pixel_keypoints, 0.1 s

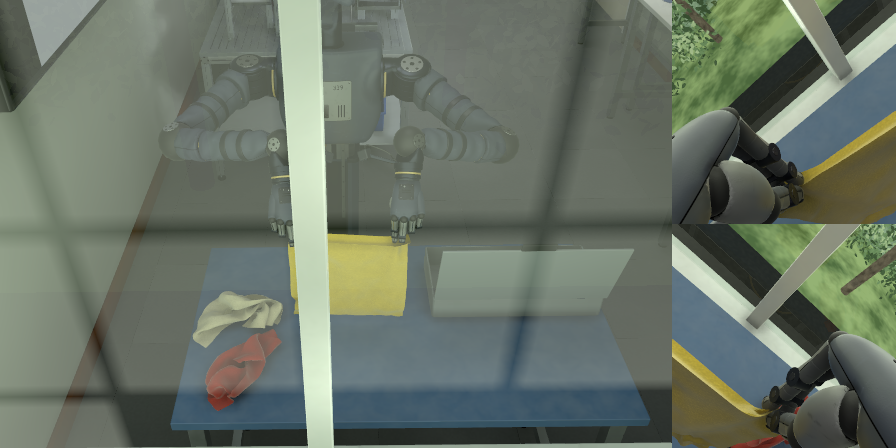R -94 38 1571, 2 80 61, 11 60 -79, 0, tips 15 38 124, 24 48 125, 7 48 125, -10 43 56, -22 42 51. L 145 31 1571, 1 80 60, 9 -60 79, 0, tips 16 -39 125, 23 -49 125, 6 -46 125, -10 -43 56, -22 -42 51. Base. Camera 1272, -2 -80 -60

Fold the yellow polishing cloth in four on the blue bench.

R456460500t504529487i495487494m498487492r500500500l501499500 L563455500t502470485i496516493m499513492r500500500l500500500 B500500500
